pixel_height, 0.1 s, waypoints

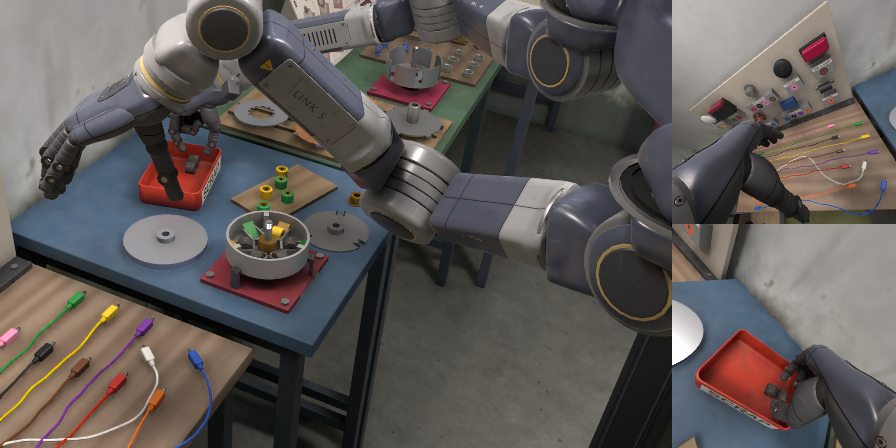R -186 741 1238, 0 100 1, -99 0 14, 18, tips 15 24 124, 15 70 125, 7 44 74, -10 40 66, -22 39 60. L -184 466 692, 0 100 0, 100 0 -8, 96, tips 15 12 123, 21 -106 124, 4 -106 125, -13 -107 122, -28 -104 102. Base. Camera 803, 6 58 81, 100 -9 0

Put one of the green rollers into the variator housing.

R205141076500500500501t500501500i500500500m500500500r500500500l500500500 L117183337500500500500 B500500500
